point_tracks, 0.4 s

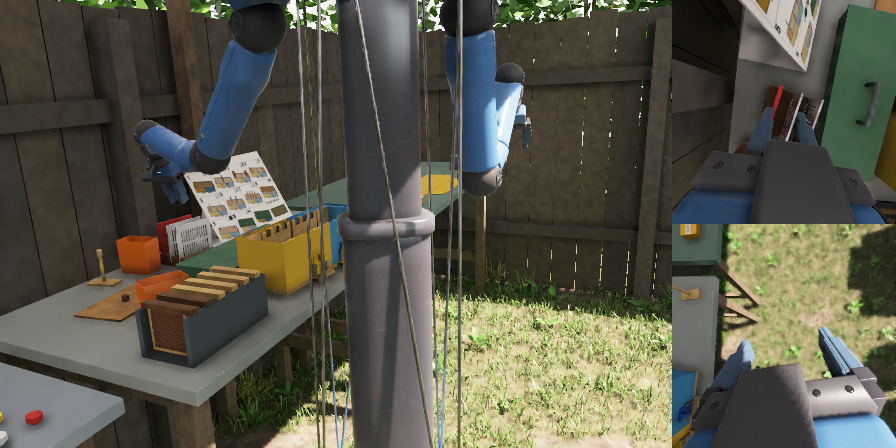R 489 -226 1563, 19 68 71, 96 1 -26, 94. L -483 -79 1665, 23 80 55, 88 7 -46, 32. Base. Camera 505, -6 -97 -25
0: (506.2, 109.8, 1.479)
1: (484.3, 145.0, 1.578)
2: (525.7, 143.8, 1.548)
10: (161.7, 163.4, 1.599)
11: (184.0, 197.5, 1.653)
12: (171.4, 196.7, 1.677)
base: (0.000, 0.000, 0.000)

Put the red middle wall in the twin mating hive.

0: (506.3, 109.9, 1.479)
1: (484.3, 145.1, 1.578)
2: (525.8, 143.9, 1.548)
10: (155.0, 168.6, 1.610)
11: (175.8, 204.1, 1.654)
12: (165.0, 202.8, 1.683)
